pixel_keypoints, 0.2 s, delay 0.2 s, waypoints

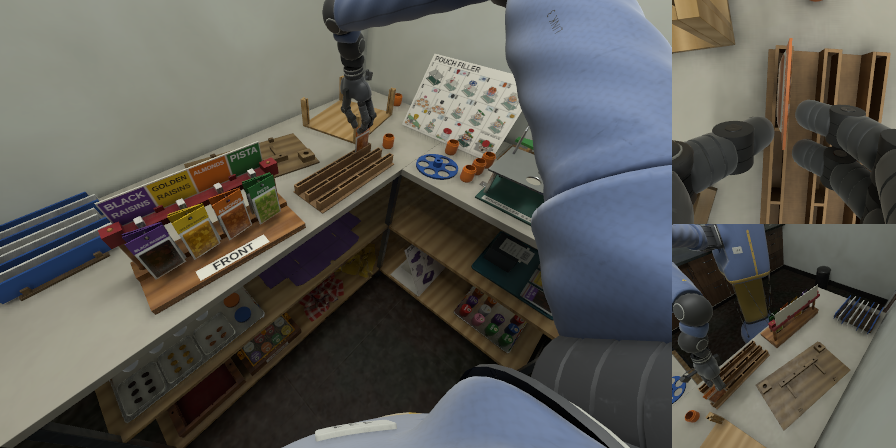R 81 -355 991, 14 57 81, 71 51 -48, 13, tips 0 -19 176, 15 17 178, -15 17 178. Base. Camera 635, 0 -68 -74

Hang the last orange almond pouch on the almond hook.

R518308509517352511526357506t500500501i500500500m500500500 B500500500
